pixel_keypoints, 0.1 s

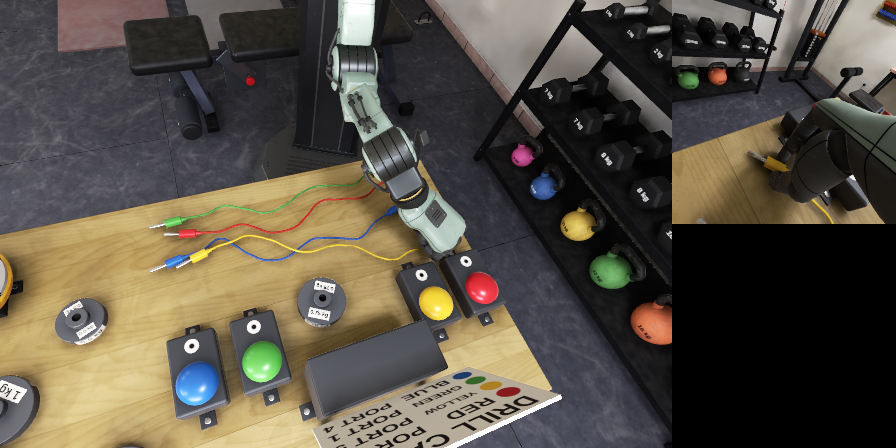R 196 29 782, 1 36 93, 79 57 -23, 6, tips 20 38 149, 21 74 150, 8 52 90, -13 48 80. Base. Camera 679, 12 -51 -85

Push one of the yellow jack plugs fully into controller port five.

R606490506588517504596526506t499503500i500496500m500500500r500500500 B500500500
